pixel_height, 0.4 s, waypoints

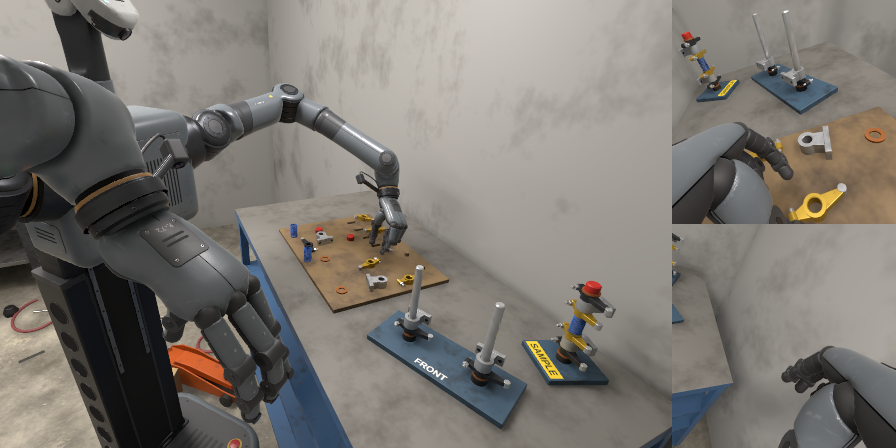R -96 255 249, 0 100 0, 90 0 -44, 96, tips 17 -13 122, 29 106 123, 6 107 125, -18 107 121. L 140 513 915, -32 94 -13, -53 -6 85, 26, tips 17 -17 124, 26 -75 124, 6 -44 75, -13 -40 67. Base. Camera 586, 1 44 90, 100 -3 0

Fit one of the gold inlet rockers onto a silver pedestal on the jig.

R221351332 L372258033500500500499t500500500i500500500m500500499r500500500 B500500500
